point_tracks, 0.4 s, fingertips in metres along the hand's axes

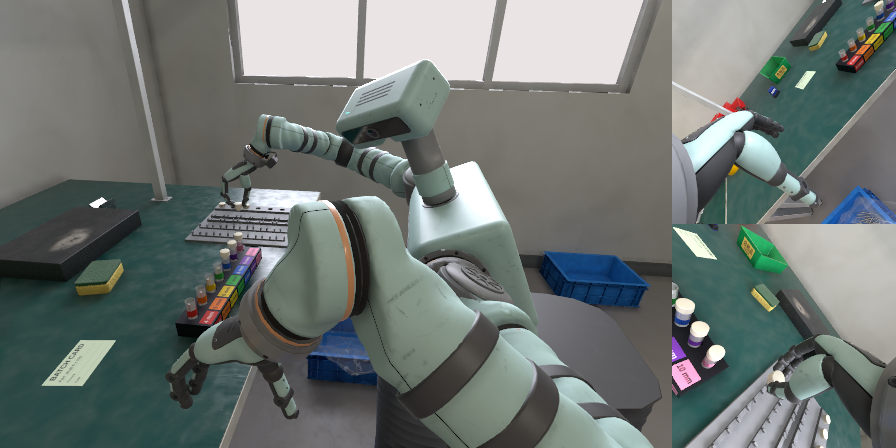R -251 -55 936, -1 90 44, -99 4 -11, 13, tips 13 26 105, 20 52 105, 5 52 106. L -91 165 343, -1 90 44, 98 10 -17, 81, tips 13 10 103, 18 -89 104, 3 -90 105. Base. Camera 494, 1 -90 -44
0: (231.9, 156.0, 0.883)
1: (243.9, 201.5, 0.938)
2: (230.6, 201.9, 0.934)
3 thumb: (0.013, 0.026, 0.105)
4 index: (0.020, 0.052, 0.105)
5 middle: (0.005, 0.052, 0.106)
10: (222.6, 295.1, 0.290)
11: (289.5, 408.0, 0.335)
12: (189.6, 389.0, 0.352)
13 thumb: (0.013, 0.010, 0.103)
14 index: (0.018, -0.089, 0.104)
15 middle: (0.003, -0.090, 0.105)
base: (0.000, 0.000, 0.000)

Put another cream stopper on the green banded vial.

0: (216.9, 170.4, 0.770)
1: (228.6, 221.0, 0.825)
2: (219.4, 222.2, 0.819)
3 thumb: (0.014, 0.041, 0.101)
4 index: (0.019, 0.047, 0.103)
5 middle: (0.005, 0.045, 0.103)
10: (222.3, 295.7, 0.290)
11: (289.3, 408.6, 0.334)
12: (189.4, 389.5, 0.351)
